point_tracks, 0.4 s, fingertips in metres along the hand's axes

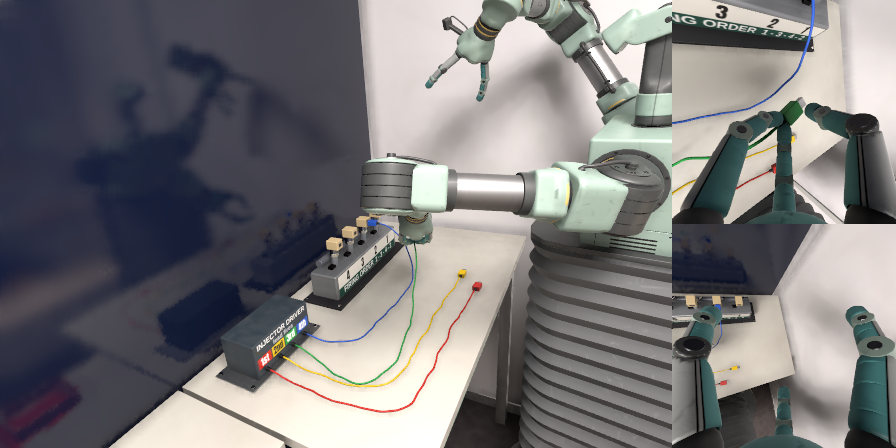R 320 -389 1089, -19 41 89, 91 -27 32, 142, tips 0 -82 147, 71 41 147, -71 41 147. L 220 41 1145, 14 43 89, 0 -90 44, 21, tips 0 35 147, 9 -5 149, -9 -5 148. Base. Camera 630, -11 -93 -36
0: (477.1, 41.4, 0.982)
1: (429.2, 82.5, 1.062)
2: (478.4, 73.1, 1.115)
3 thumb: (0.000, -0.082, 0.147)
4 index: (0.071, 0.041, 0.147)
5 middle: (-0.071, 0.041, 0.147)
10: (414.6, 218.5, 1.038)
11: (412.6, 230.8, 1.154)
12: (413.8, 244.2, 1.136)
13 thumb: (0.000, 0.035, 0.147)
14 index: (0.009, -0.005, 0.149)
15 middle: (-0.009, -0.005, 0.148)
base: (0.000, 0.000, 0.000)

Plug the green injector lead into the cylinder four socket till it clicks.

0: (477.1, 41.3, 0.982)
1: (429.3, 82.4, 1.062)
2: (478.5, 73.0, 1.115)
10: (410.5, 215.5, 1.014)
11: (397.5, 232.4, 1.125)
12: (400.6, 240.8, 1.113)
13 thumb: (0.000, 0.036, 0.147)
14 index: (0.002, -0.004, 0.146)
15 middle: (0.000, -0.003, 0.144)
